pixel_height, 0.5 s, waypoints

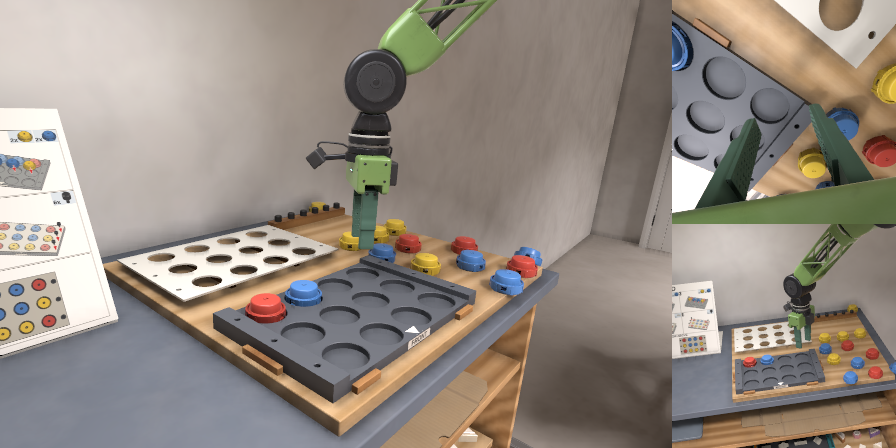R 52 221 684, -1 100 -1, -13 1 99, 54. Base. Camera 301, 1 28 96, 100 -5 0

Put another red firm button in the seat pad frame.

R407223073500500500500 B500500500
